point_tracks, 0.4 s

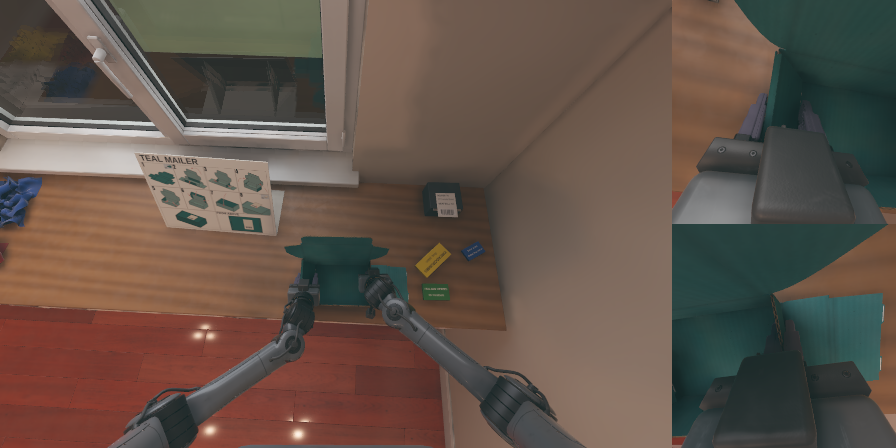R 118 181 965, -1 -5 100, 100 -1 1, 7. L -98 186 950, 1 -35 94, 100 2 -1, 47. Base. Head 0 69. Camera 1724, 0 -36 -93
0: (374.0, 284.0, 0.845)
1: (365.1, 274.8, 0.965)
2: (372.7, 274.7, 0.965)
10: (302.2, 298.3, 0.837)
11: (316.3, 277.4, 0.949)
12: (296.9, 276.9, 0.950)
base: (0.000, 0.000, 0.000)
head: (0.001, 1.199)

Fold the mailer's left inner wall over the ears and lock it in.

0: (375.1, 284.3, 0.849)
1: (367.2, 275.3, 0.969)
2: (373.0, 275.3, 0.969)
10: (303.4, 299.0, 0.847)
11: (317.0, 278.2, 0.960)
12: (298.0, 277.8, 0.960)
head: (0.003, 1.199)
